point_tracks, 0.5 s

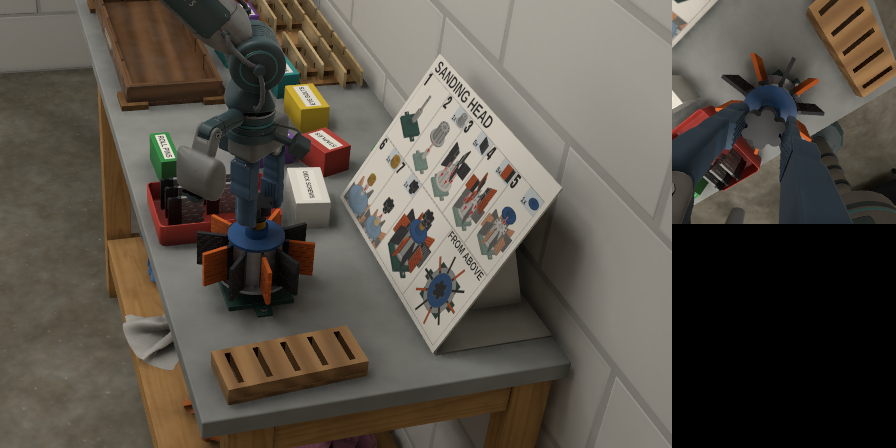R -126 -13 1532, -8 83 55, -56 42 -71, 44. Camera 993, 8 -83 -55
0: (249.9, 140.9, 1.466)
1: (260.7, 205.0, 1.555)
2: (233.1, 223.6, 1.509)

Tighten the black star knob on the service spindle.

0: (248.5, 139.6, 1.468)
1: (258.4, 206.3, 1.551)
2: (233.2, 219.7, 1.517)
